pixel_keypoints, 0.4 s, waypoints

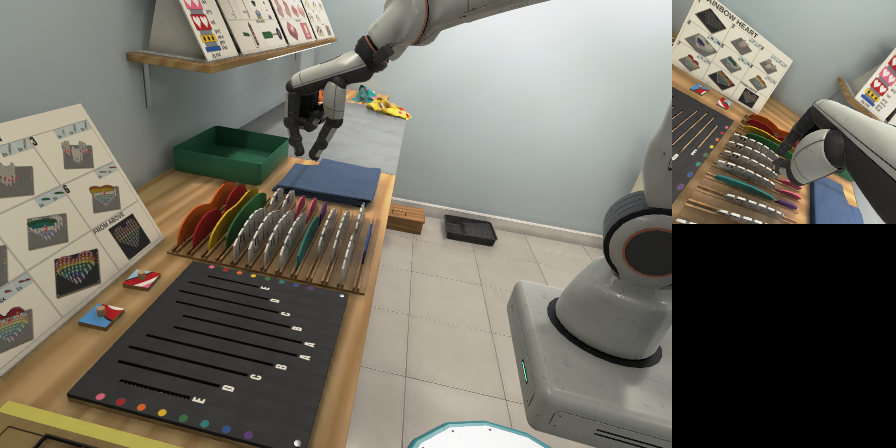R -55 -146 798, -18 86 47, -94 -29 16, 0, tips 21 51 177, 23 81 178, 9 62 105, -14 57 94, -30 55 85. Base. Camera 1302, 12 -88 -46

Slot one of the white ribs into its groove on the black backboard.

R476369559t500500500i500501500m500500500r500500499l501500499
